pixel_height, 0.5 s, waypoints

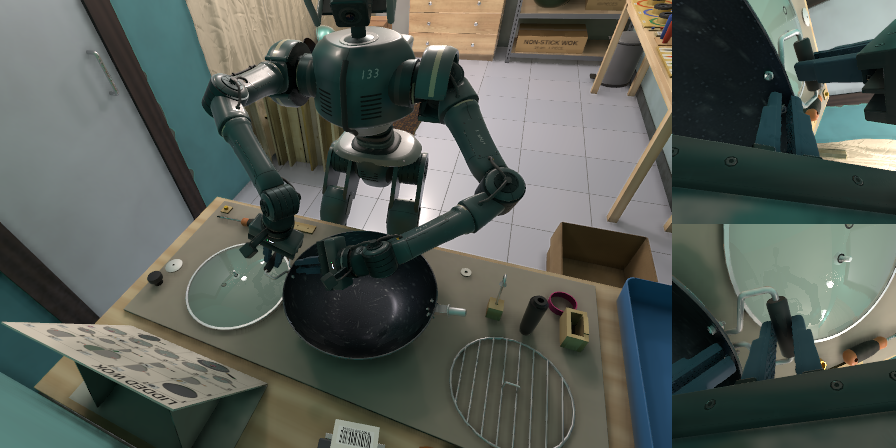R -214 638 554, -30 95 14, -87 -33 36, 17. L -147 652 539, -86 40 31, -12 -76 64, 7. Base. Camera 748, -7 69 72, 100 10 0

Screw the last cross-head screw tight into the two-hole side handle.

R273259110500499500483 L300264097499501502508 B500500500
